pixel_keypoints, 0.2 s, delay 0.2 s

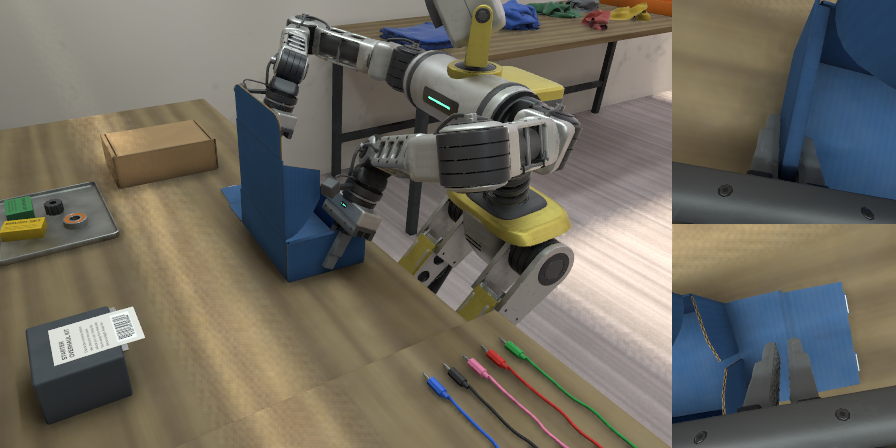R -163 -137 1225, -34 89 31, -48 -45 75, 10. L -16 64 1029, -44 86 24, -48 -45 75, 9. Base. Camera 607, 1 -86 -51

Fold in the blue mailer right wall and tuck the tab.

R413327536414406553411401546 L521471507487551502493561506 B500500500
